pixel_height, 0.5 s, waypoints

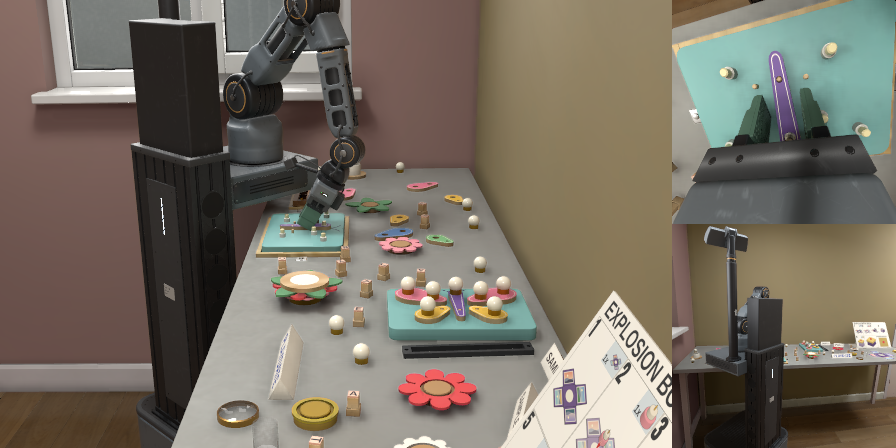R -77 567 1816, -51 86 3, 6 0 100, 39. Base. Camera 612, -1 30 95, 100 2 0

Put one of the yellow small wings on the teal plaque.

R324191101500475501531
